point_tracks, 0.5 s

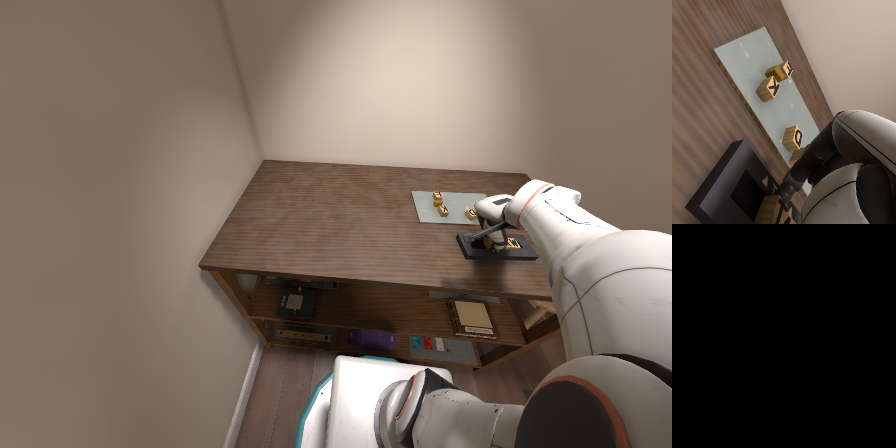R 454 46 652, 44 63 64, 3 -72 69, 15, tips 22 41 176, 22 91 178, 10 63 89, -15 60 80, -31 59 72. Base. Camera 546, 0 -70 -72
0: (490.9, 211.3, 0.576)
1: (493.7, 243.3, 0.640)
2: (488.3, 234.1, 0.664)
3: (0.022, 0.041, 0.176)
4: (0.022, 0.091, 0.178)
5: (0.010, 0.063, 0.089)
6: (-0.015, 0.060, 0.080)
7: (-0.031, 0.059, 0.072)
base: (0.000, 0.000, 0.000)

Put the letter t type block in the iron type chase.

0: (490.0, 211.3, 0.580)
1: (491.8, 241.7, 0.648)
2: (488.6, 236.4, 0.663)
3: (0.023, 0.051, 0.173)
4: (0.023, 0.081, 0.175)
6: (-0.015, 0.061, 0.080)
7: (-0.030, 0.059, 0.072)
